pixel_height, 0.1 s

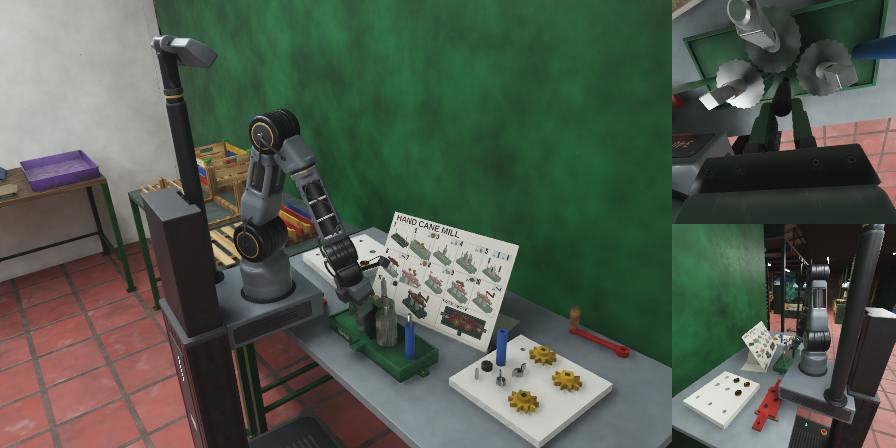R 15 770 1202, 24 96 17, 57 0 -82, 21. Base. Camera 918, -3 40 92, 100 7 0

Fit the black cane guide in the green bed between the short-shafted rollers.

R363307143500500500489 B500500500
